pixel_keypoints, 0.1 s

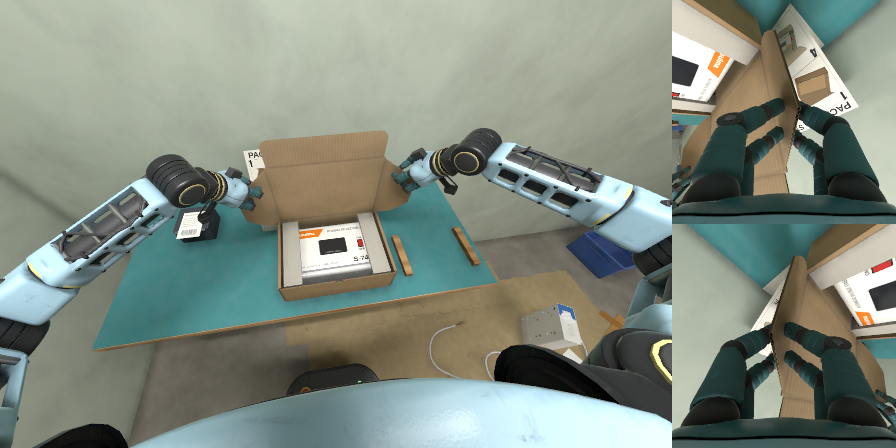R 182 -132 630, -37 2 93, -58 78 -25, 0, tips 19 -6 131, 19 6 130, -19 7 131, -19 -7 131. L -222 -82 591, 18 -5 98, -79 -60 11, 0, tips 19 7 130, 19 -6 129, -19 -6 130, -19 7 131. Base. Head -9 53. Camera 723, 0 -60 -80

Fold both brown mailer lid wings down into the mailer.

R591422484563428490556437488t500522487i500474484m500472482r500527482 L393454490417453491423458493t500480489i500525485m500527481r500472481 B500500500
